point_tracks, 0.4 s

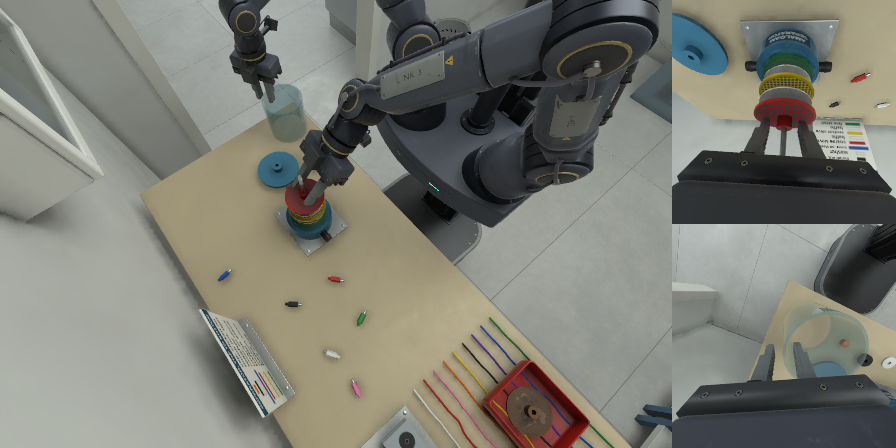R -190 -346 850, 3 39 92, 92 35 -18, 26. L -68 -70 679, -52 62 58, 54 77 -35, 40. Base. Camera 746, -3 -39 -92
0: (252.3, 55.1, 0.740)
1: (256.9, 92.1, 0.854)
2: (271.9, 96.9, 0.846)
10: (332.0, 147.6, 0.609)
11: (310.2, 200.6, 0.668)
12: (296.3, 180.2, 0.689)
base: (0.000, 0.000, 0.000)

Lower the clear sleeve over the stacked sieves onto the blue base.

0: (252.3, 55.2, 0.740)
1: (261.1, 93.5, 0.852)
2: (267.6, 95.6, 0.848)
10: (332.1, 147.6, 0.609)
11: (310.3, 200.6, 0.668)
12: (296.4, 180.2, 0.689)
